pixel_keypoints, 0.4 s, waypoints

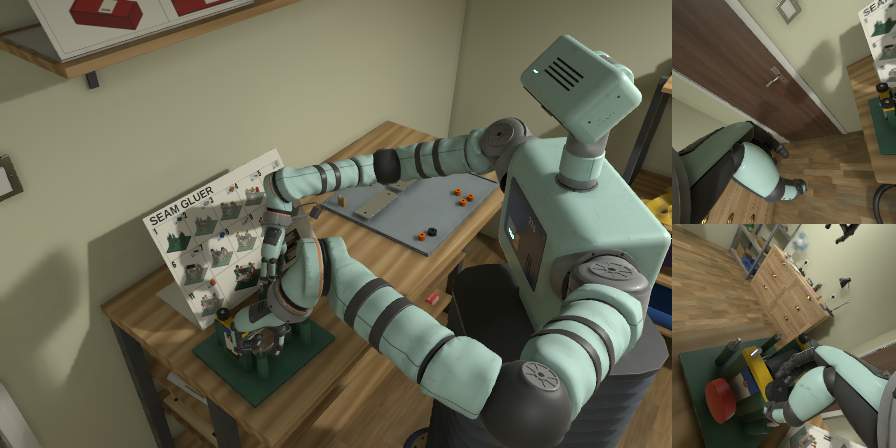R -137 115 1221, 0 79 61, -34 57 -74, 29, tips 13 18 104, 20 60 105, 6 61 105. L -116 190 811, 0 79 61, 100 -3 3, 21, tips 13 -16 104, 13 -62 105, 5 -37 62. Base. Camera 992, 0 -79 -61

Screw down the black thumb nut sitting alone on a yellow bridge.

R434512498438566495440583501t500506500i500496500m500494500 L415603499434687499410688499t500500500i500500500m500500500 B500500500
